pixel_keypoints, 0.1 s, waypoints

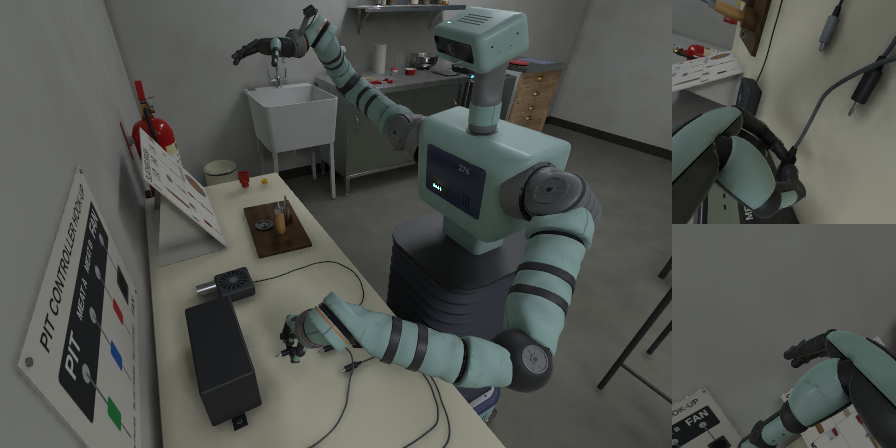R -187 -378 789, -31 77 -55, -95 -22 22, 81, tips 13 -10 103, 18 89 104, 3 90 105. L -95 255 677, -37 85 36, 42 50 -76, 2, tips 15 -28 90, 15 -48 91, 5 -38 53. Base. Camera 625, 0 -83 -56

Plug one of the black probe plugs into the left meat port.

R439219500438259500399251500 L456620507438694510436683503t501494497i501506496m500500500 B500500500
